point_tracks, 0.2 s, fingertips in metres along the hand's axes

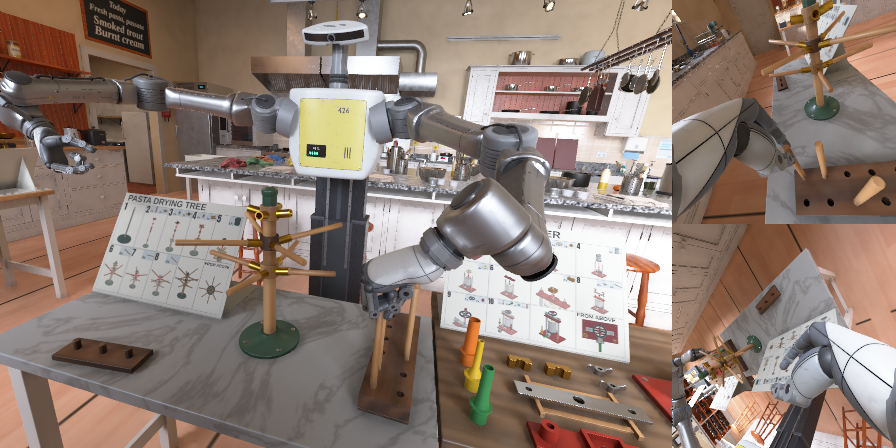R -637 -170 807, 100 9 3, -8 100 -5, 13, tips 15 30 134, 17 71 136, 7 47 80, -11 43 71. L 75 148 525, -5 86 52, 100 5 2, 0, tips 17 -39 134, 18 -61 135, 7 -48 70, -11 -45 61. Base. Camera 471, 6 -96 -27
0: (40.2, 152.6, 0.804)
1: (88.7, 150.6, 0.808)
2: (87.1, 163.2, 0.806)
3 thumb: (0.015, 0.030, 0.134)
4 index: (0.017, 0.071, 0.136)
5 middle: (0.007, 0.047, 0.080)
6 ring: (-0.011, 0.043, 0.071)
10: (389.9, 253.9, 0.464)
11: (385.6, 311.7, 0.526)
12: (373.7, 311.2, 0.525)
13 thumb: (0.017, -0.039, 0.134)
14 index: (0.018, -0.061, 0.135)
15 middle: (0.007, -0.048, 0.070)
16 ring: (-0.011, -0.045, 0.061)
base: (0.000, 0.000, 0.000)

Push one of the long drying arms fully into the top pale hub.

0: (40.2, 152.6, 0.804)
1: (88.7, 150.6, 0.808)
2: (87.0, 163.2, 0.807)
4 index: (0.017, 0.070, 0.136)
10: (390.8, 244.0, 0.460)
11: (386.3, 303.4, 0.522)
12: (374.4, 302.9, 0.521)
13 thumb: (0.018, -0.054, 0.128)
14 index: (0.020, -0.045, 0.129)
15 middle: (0.007, -0.048, 0.068)
